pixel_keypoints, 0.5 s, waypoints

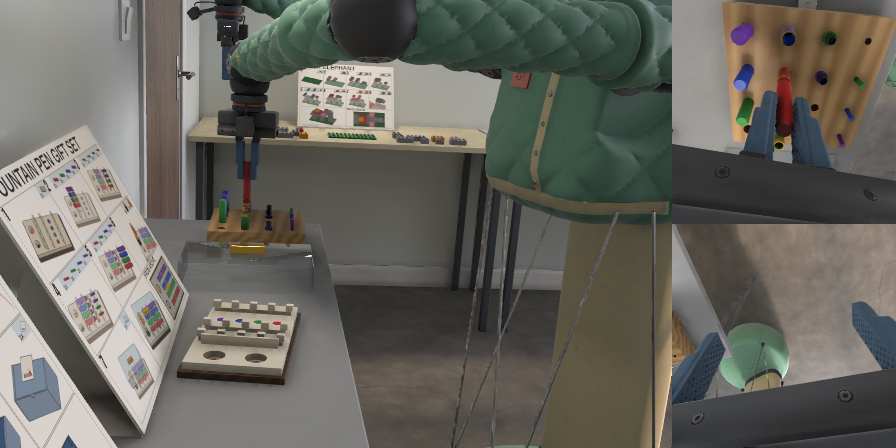R -254 -355 1787, -5 97 25, -8 -25 96, 110. L -173 -100 1479, -5 97 25, 100 7 -5, 14. Camera 422, 5 -97 -25

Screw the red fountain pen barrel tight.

R393196500390277500393272500 L413334500413428495410425506
